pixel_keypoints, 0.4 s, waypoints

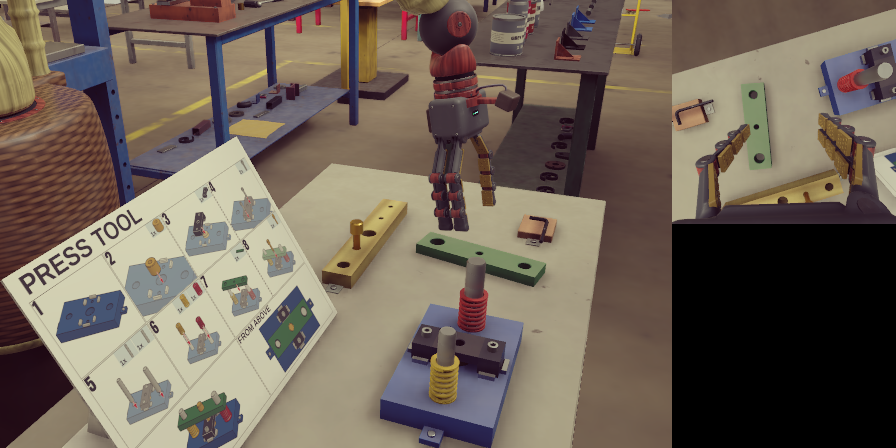R 208 -20 1038, 18 94 28, -60 33 -73, 106. Base. Camera 567, -1 -90 -44

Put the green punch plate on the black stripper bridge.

R646426566655505577625549583 B500500500
